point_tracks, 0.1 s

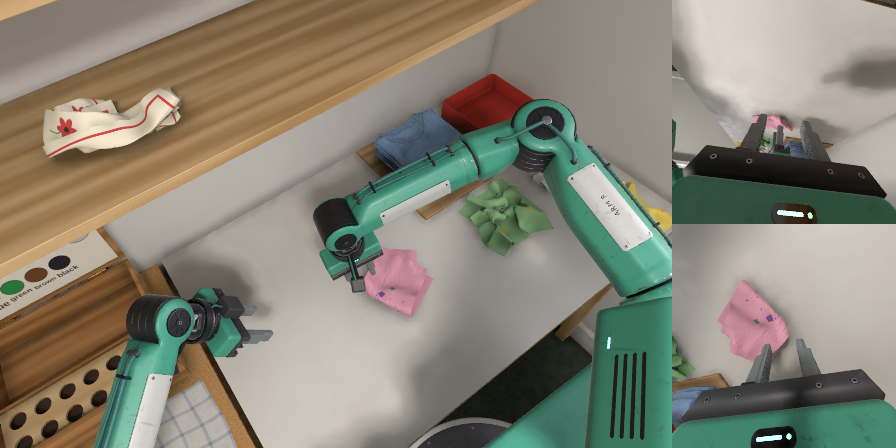R 53 105 978, 24 50 83, -89 46 -2, 36. L -143 179 840, 52 19 83, -57 -64 51, 50. Base. Camera 938, -7 -58 -81
0: (347.6, 246.8, 0.878)
1: (372.1, 266.9, 0.978)
2: (348.5, 279.3, 0.977)
10: (205.8, 320.4, 0.741)
11: (246.7, 307.6, 0.858)
12: (265.4, 336.5, 0.822)
base: (0.000, 0.000, 0.000)

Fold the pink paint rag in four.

0: (354.7, 242.7, 0.865)
1: (376.1, 262.0, 0.969)
2: (354.0, 277.1, 0.963)
10: (205.6, 320.4, 0.741)
11: (246.6, 307.6, 0.858)
12: (265.3, 336.5, 0.823)
